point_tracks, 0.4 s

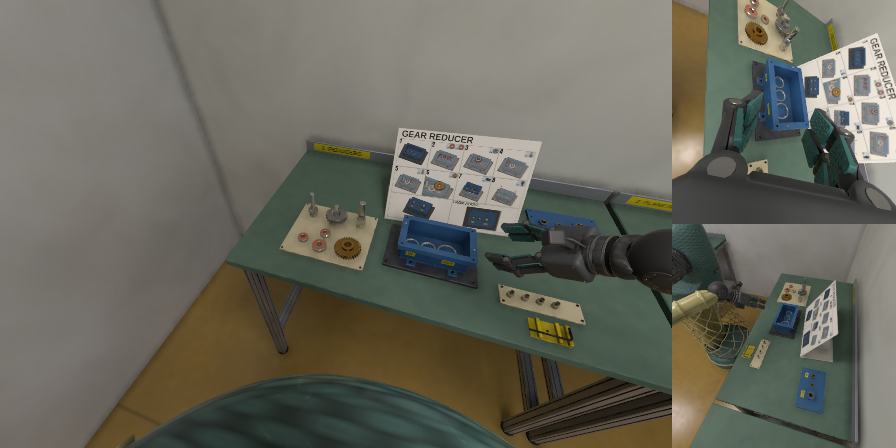R 356 48 569, -37 0 93, 58 -78 23, 64. Base. Camera 667, 0 -70 -72
0: (573.6, 251.8, 0.458)
1: (496.6, 262.2, 0.559)
2: (514.2, 230.2, 0.579)
base: (0.000, 0.000, 0.000)

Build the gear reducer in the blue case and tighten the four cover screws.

0: (515.5, 222.8, 0.502)
1: (464.1, 252.4, 0.600)
2: (473.2, 220.5, 0.628)
base: (0.000, 0.000, -0.001)
